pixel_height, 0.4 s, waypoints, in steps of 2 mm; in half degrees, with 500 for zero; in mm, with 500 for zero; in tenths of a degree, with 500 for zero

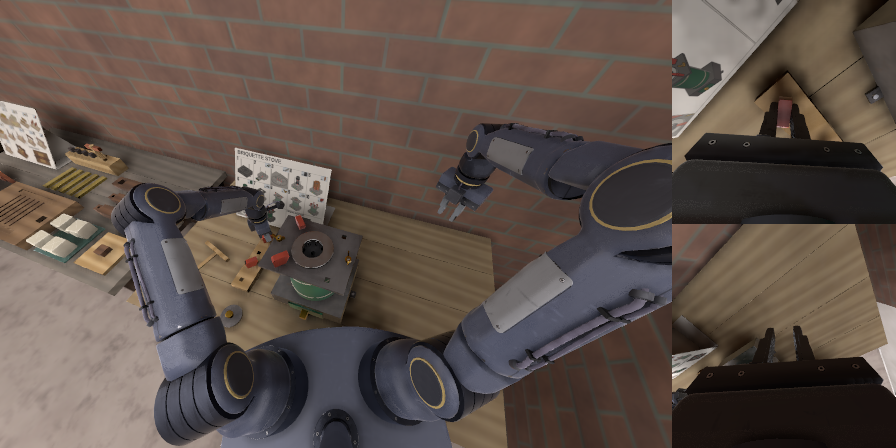R 315 487 402, 1 100 0, 66 -1 -75, 26. L -278 760 505, 0 100 0, 42 0 -91, 16. Base. Camera 1593, 0 80 60, 100 0 0

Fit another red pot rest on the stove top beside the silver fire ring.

R447212553 L255222494501456500484 B500500500
